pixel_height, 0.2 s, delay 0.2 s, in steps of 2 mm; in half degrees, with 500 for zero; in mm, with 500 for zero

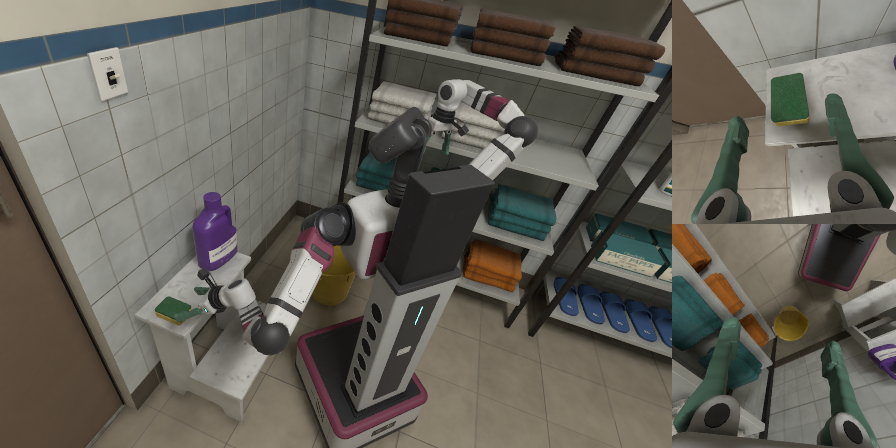R 402 528 1135, 0 100 0, -91 0 -42, 100. L -336 926 725, -79 57 20, 25 0 97, 96. Camera 1512, 8 61 79, 99 -12 0

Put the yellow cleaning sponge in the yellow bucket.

R431152492 L187306284
